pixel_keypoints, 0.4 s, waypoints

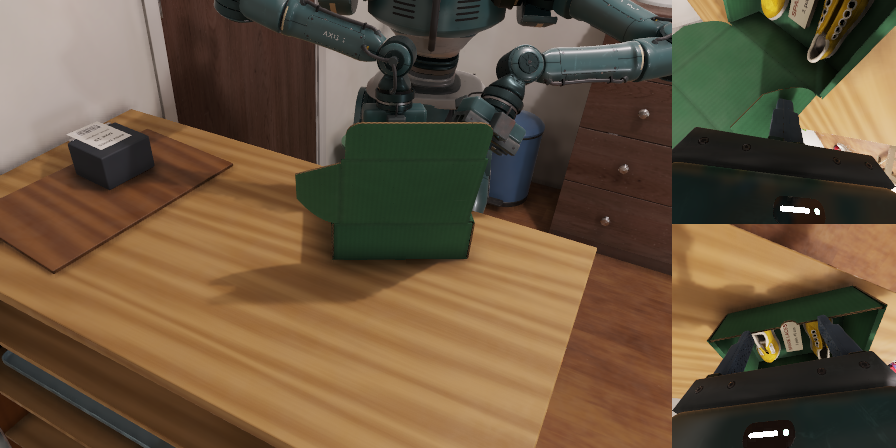R 103 -103 1085, -1 88 48, 100 -1 3, 90. L 205 -75 943, -47 88 -5, 82 46 35, 0. Base. Camera 653, 1 -80 -59

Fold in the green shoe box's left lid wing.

R556334508522426508582426510 L653352463622456463613446463 B500500500
